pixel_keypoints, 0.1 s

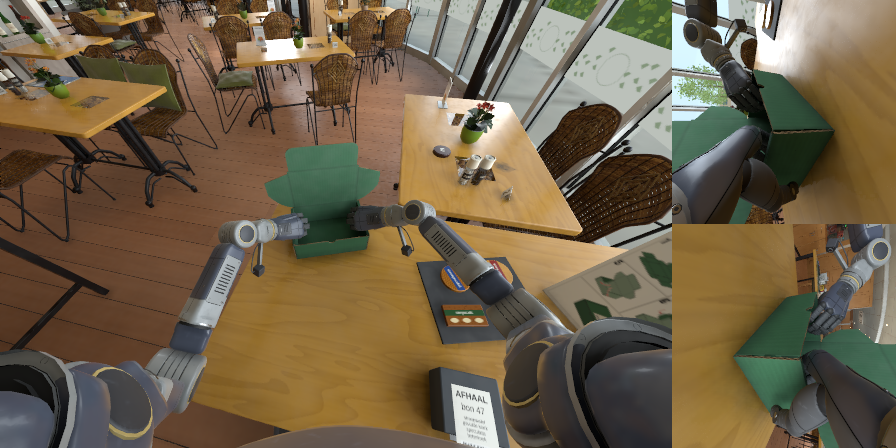R 86 -4 784, -11 -3 99, -99 12 -10, 27, tips 14 26 124, 21 68 125, 4 68 125, -12 68 121, -27 70 109. L -142 23 756, -10 -2 100, -99 11 -10, 28, tips 15 -25 124, 20 -67 125, 4 -68 125, -13 -68 121, -28 -70 109. Base. Head -3 52. Camera 656, 0 -62 -79

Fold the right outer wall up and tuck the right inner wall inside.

R536490443532494451521495452t500500500i500500500m500500500r500499500l500500500 L450503435445509444463505446t499499500i501499500m500500500r500499500l500499500 B500500500 E500500
